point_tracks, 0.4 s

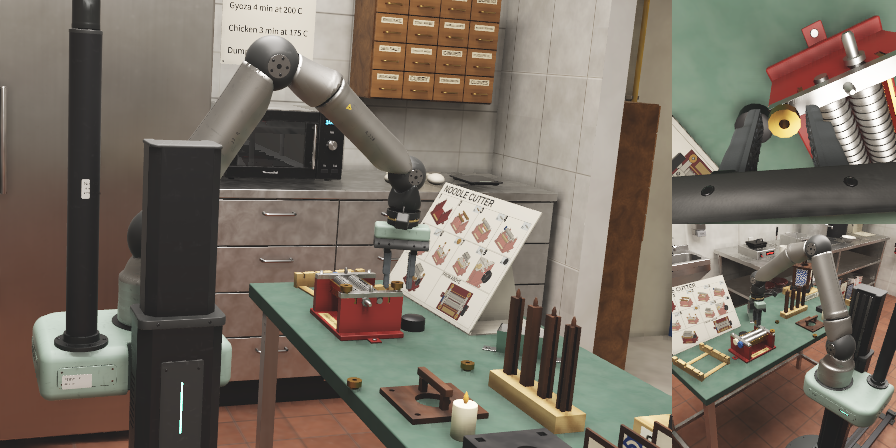R 127 119 1820, -7 98 19, -100 -7 0, 35. Camera 1407, 7 -98 -18
0: (401.7, 223.9, 1.797)
1: (410.0, 282.0, 1.820)
2: (383.2, 280.1, 1.820)

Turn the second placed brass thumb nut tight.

0: (401.9, 224.0, 1.797)
1: (401.0, 281.0, 1.823)
2: (392.2, 281.3, 1.815)
